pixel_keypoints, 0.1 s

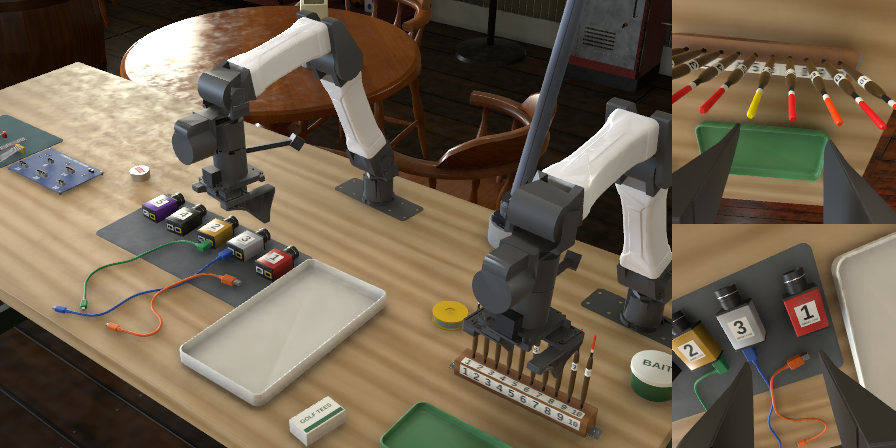R -144 -24 1568, 2 86 51, 65 37 -66, 60. L 275 183 1207, -4 87 50, 69 38 -61, 75. Camera 927, -2 -85 -53

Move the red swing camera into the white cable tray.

R429400507420476507448499509
